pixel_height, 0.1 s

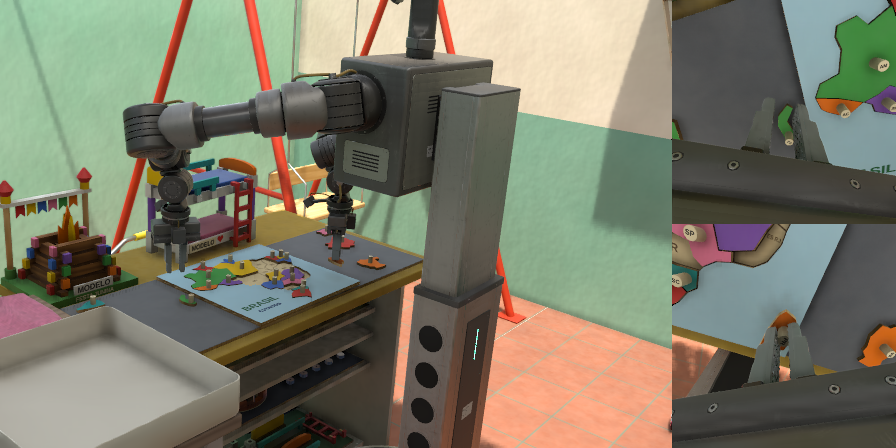R 48 715 1929, 0 100 0, 10 0 99, 11. L -346 716 1769, -1 100 2, 93 0 38, 21. Base. Camera 798, 2 31 95, 100 -7 0

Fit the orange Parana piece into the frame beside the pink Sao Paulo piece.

R331254083500480500489 L166267083500500500500 B500500500
